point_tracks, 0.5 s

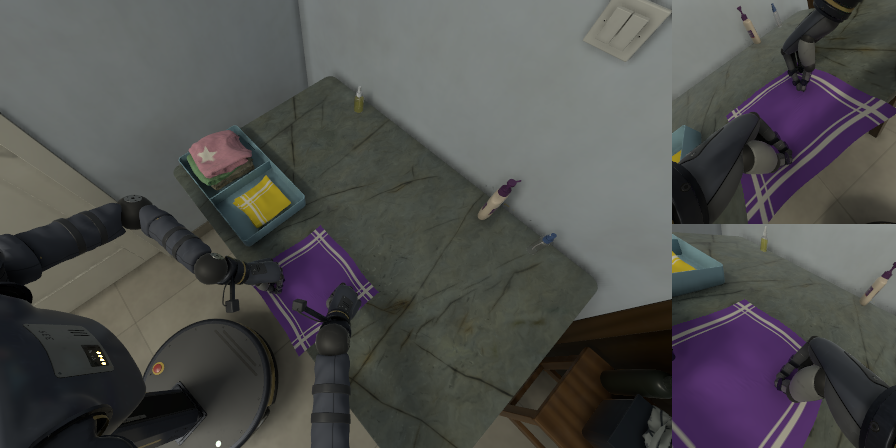R -9 209 858, -26 24 93, 57 -75 35, 0, tips 15 42 124, 17 52 126, 7 45 65, -10 42 58, -22 42 53. L -170 191 869, 11 60 79, -90 39 -17, 0, tips 13 -43 125, 18 -51 126, 6 -45 65, -10 -42 58, -21 -41 53. Base. Camera 876, -2 -44 -90
0: (343.8, 295.9, 0.745)
1: (329.7, 299.5, 0.854)
2: (333.7, 293.7, 0.861)
3: (0.015, 0.042, 0.124)
4: (0.017, 0.052, 0.126)
5: (0.007, 0.045, 0.065)
6: (-0.010, 0.042, 0.058)
7: (-0.022, 0.042, 0.053)
10: (263.6, 269.3, 0.774)
11: (272.6, 290.7, 0.867)
12: (279.1, 287.8, 0.870)
13: (0.013, -0.043, 0.125)
14: (0.018, -0.051, 0.126)
15: (0.006, -0.045, 0.065)
16: (-0.010, -0.042, 0.058)
17: (-0.021, -0.041, 0.053)
base: (0.000, 0.000, 0.000)

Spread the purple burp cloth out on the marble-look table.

0: (341.9, 296.4, 0.747)
1: (328.0, 300.0, 0.856)
2: (332.1, 294.1, 0.863)
3: (0.016, 0.048, 0.122)
4: (0.018, 0.044, 0.124)
6: (-0.010, 0.042, 0.057)
7: (-0.021, 0.041, 0.053)
10: (261.4, 271.5, 0.773)
11: (270.6, 292.8, 0.867)
12: (277.1, 289.8, 0.870)
13: (0.016, -0.052, 0.122)
14: (0.018, -0.041, 0.122)
15: (0.006, -0.044, 0.065)
